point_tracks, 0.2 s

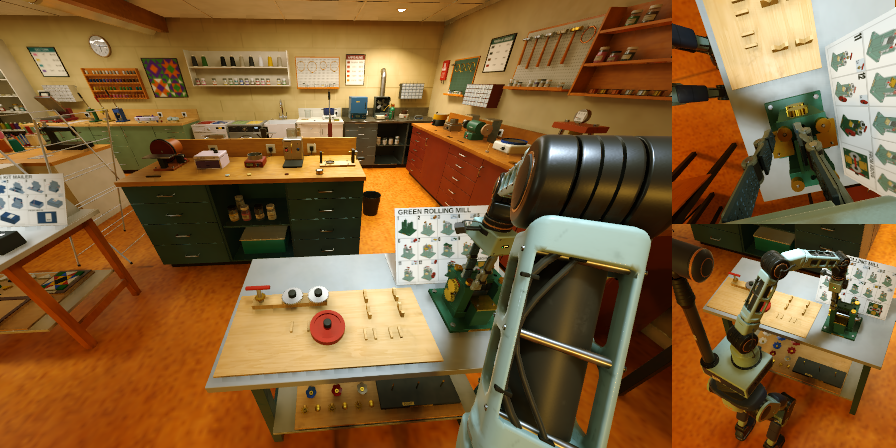R 400 158 658, -1 85 53, -9 -53 84, 35. Base. Camera 677, 0 -84 -54
0: (486.2, 244.2, 0.594)
1: (477.0, 283.8, 0.635)
2: (465.7, 270.1, 0.681)
base: (0.000, 0.000, 0.000)

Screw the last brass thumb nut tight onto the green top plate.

0: (486.4, 244.4, 0.593)
1: (475.8, 281.1, 0.643)
2: (466.7, 272.4, 0.672)
